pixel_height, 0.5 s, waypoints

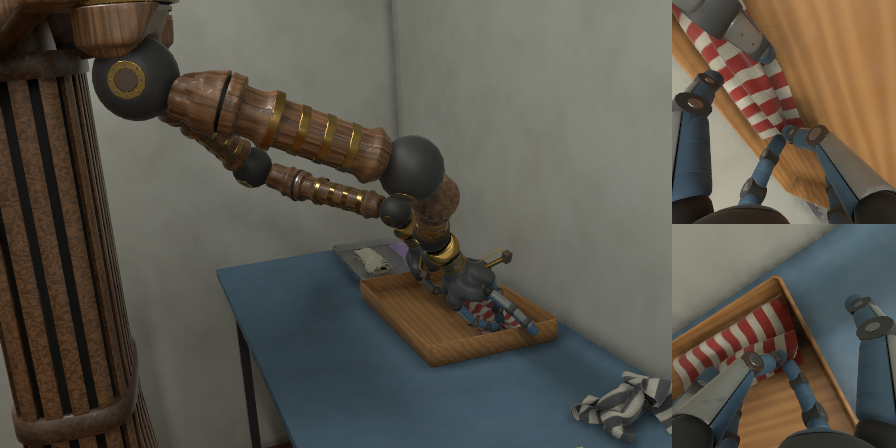R 321 668 1493, 52 84 15, -70 52 -50, 0, tips 0 -8 180, 116 0 177, 0 11 179, -116 0 177. L 261 665 1702, 52 84 15, -69 52 -49, 0, tips 0 10 180, 115 0 177, 0 -10 179, -116 0 177. Base. Camera 725, -2 26 97, 100 8 0

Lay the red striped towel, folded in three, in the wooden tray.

R489324048500500498500t500524485i500500500m500469478r500500500 L450293050500500498500t500477485i500500500m500530478r500500500 B500500500
